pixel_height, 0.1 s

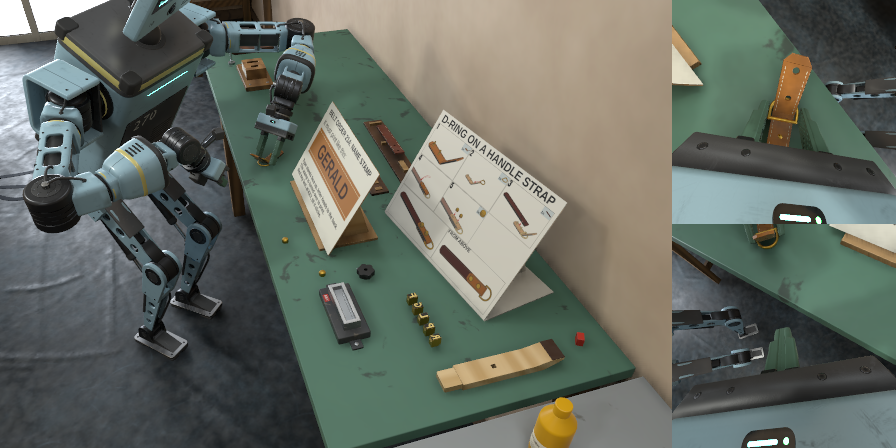R -304 919 1322, 29 83 48, 86 -1 -51, 0. L -205 952 1487, -32 79 -52, -85 0 52, 41. Base. Camera 967, 0 63 78, 100 0 0

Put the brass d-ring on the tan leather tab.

R221181049 L265158016500500500490
